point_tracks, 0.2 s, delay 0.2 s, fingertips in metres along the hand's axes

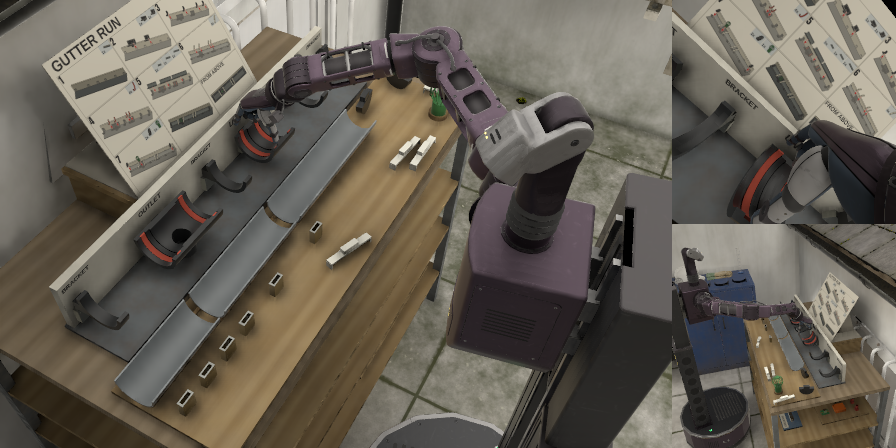R -170 -198 1490, -7 63 77, -88 -41 26, 60, tips 13 -10 103, 13 89 104, 5 36 63, -8 34 56, -18 33 50. Base. Camera 1116, 2 -66 -75
0: (253.3, 84.7, 1.398)
1: (270.8, 136.3, 1.480)
2: (238.6, 122.1, 1.501)
3 thumb: (0.013, -0.010, 0.103)
4 index: (0.013, 0.089, 0.104)
5 middle: (0.005, 0.036, 0.063)
6 ring: (-0.008, 0.034, 0.056)
7 little: (-0.018, 0.033, 0.050)
base: (0.000, 0.000, 0.000)

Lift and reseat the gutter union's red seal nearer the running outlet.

0: (253.5, 84.6, 1.397)
1: (272.8, 136.6, 1.477)
2: (240.4, 123.3, 1.500)
3 thumb: (0.013, -0.011, 0.103)
6 ring: (-0.008, 0.033, 0.056)
base: (0.000, 0.000, 0.001)
